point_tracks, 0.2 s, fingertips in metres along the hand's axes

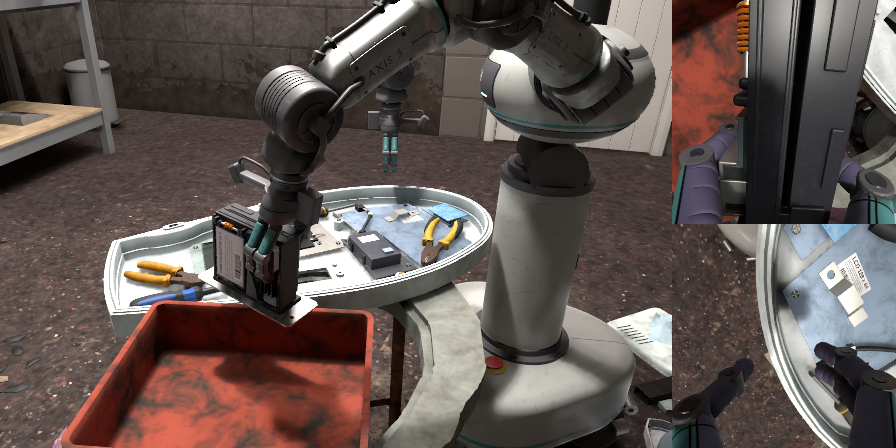R 103 -116 1053, 2 92 38, -10 38 -92, 38, tips 0 -25 96, 8 24 97, -8 24 97. L -62 40 578, -17 83 53, 58 -35 73, 30, tips 0 21 95, 8 -19 96, -8 -22 96. Camera 940, 0 -90 -44
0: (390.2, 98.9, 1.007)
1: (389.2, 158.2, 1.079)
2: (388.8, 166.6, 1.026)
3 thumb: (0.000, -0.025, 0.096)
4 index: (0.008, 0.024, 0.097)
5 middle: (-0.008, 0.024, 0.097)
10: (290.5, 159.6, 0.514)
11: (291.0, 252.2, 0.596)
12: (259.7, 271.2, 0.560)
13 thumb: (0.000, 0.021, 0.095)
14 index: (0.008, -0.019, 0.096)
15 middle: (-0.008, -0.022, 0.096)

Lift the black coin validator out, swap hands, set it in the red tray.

0: (392.9, 100.5, 1.011)
1: (389.5, 157.8, 1.088)
2: (391.3, 167.6, 1.036)
10: (292.3, 163.3, 0.504)
11: (284.0, 260.5, 0.579)
12: (265.2, 275.8, 0.551)
13 thumb: (0.000, -0.014, 0.073)
14 index: (0.008, 0.008, 0.085)
15 middle: (-0.008, 0.009, 0.082)
